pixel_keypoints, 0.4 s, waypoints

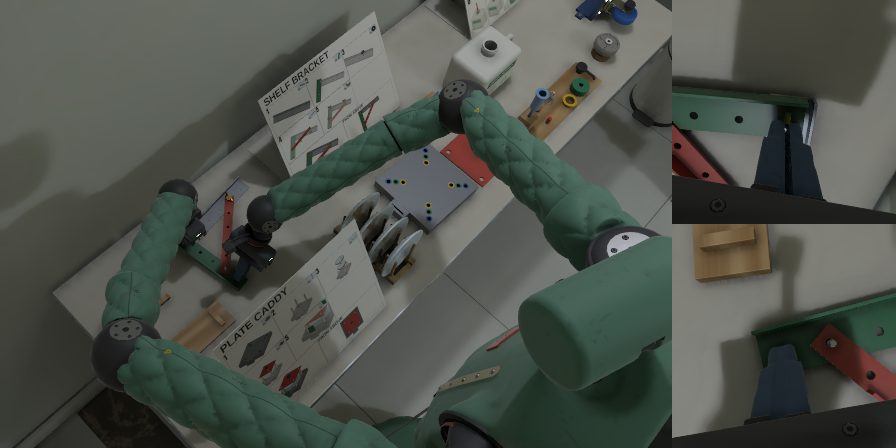R -238 126 1737, -37 71 59, -79 -58 20, 0. L -370 36 1753, -9 45 89, -73 -64 25, 2. Base. Camera 1649, 10 -44 -89

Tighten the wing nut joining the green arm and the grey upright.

R418525501406579501400572501 L346487500351517501350525500 B500500500
